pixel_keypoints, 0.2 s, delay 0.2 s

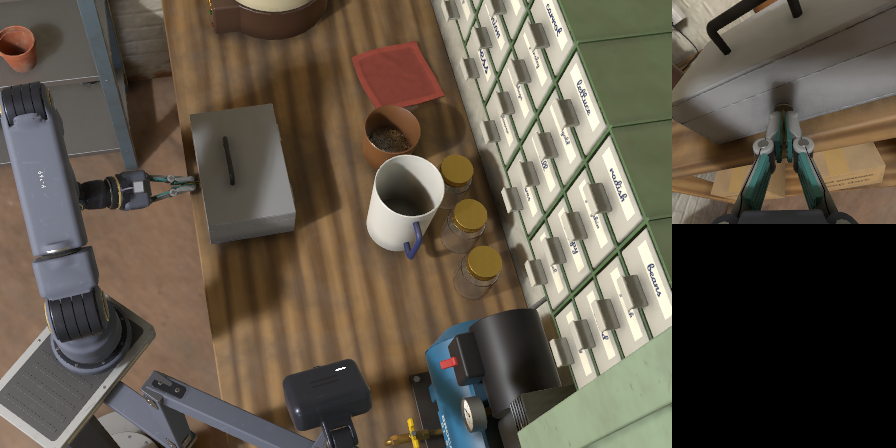R -298 -79 1651, 86 -13 50, 16 99 -1, 2. Camera 2393, 9 -42 -90

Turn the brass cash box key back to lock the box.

R291441501350434501352445499
